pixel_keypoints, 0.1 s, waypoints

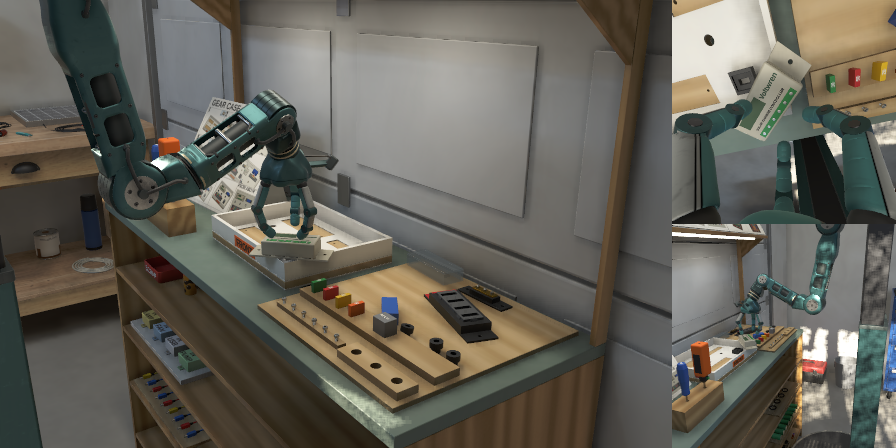R -91 7 1297, 2 94 33, -19 33 -93, 62, tips 0 -51 153, 29 17 152, -29 17 153. Base. Camera 1389, -1 -95 -32

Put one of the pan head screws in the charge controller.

R448416491456498488446517494t500499500i493496500m508496500 B500500501
